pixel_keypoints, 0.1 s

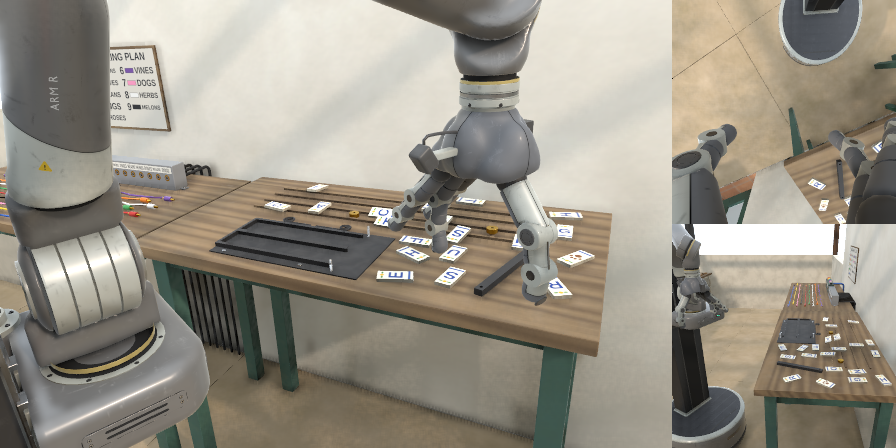R 170 39 602, 6 92 38, -51 -30 81, 126, tips 0 -77 176, 30 125 157, 0 72 178, -30 125 157. Base. Camera 1382, -6 -92 -38

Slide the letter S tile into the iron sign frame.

R618398588651564599586511568t500507500i500500500m500488500r500500500 B500500500
